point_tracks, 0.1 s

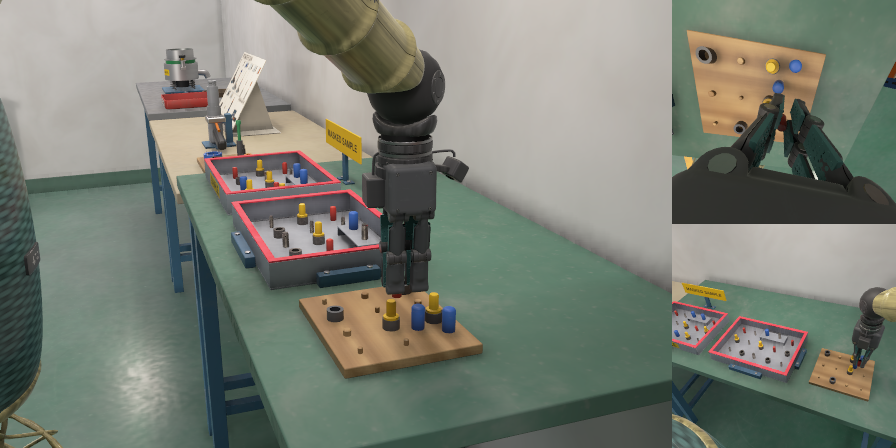R 84 63 866, 3 95 31, 17 31 -94, 12. Camera 428, -2 -95 -31
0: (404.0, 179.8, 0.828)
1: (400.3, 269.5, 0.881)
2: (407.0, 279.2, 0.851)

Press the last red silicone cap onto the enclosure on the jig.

0: (385.6, 166.0, 0.871)
1: (383.0, 252.5, 0.923)
2: (388.9, 260.7, 0.894)
